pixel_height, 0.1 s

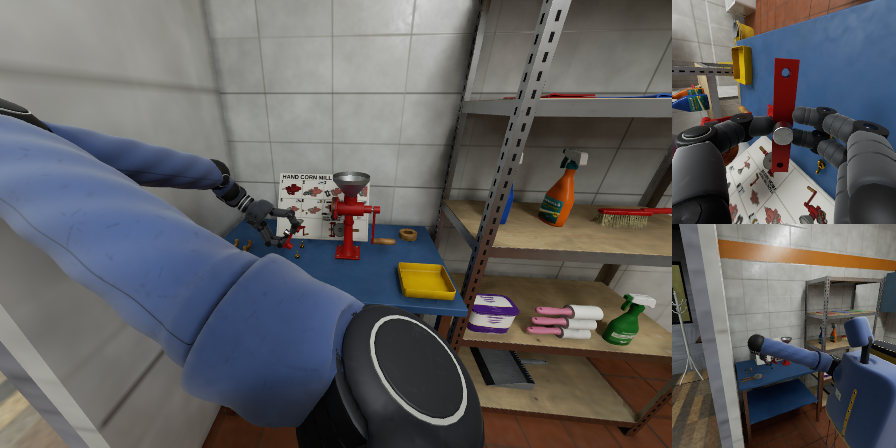R -155 419 771, 78 62 -6, -62 78 5, 18, tips 0 -22 158, 15 18 160, -15 18 160. Base. Head -75 25. Camera 552, 0 43 90, 100 0 0

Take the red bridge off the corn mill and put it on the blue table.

R290243112502501529485t500509496i500491497m500491496 E500500
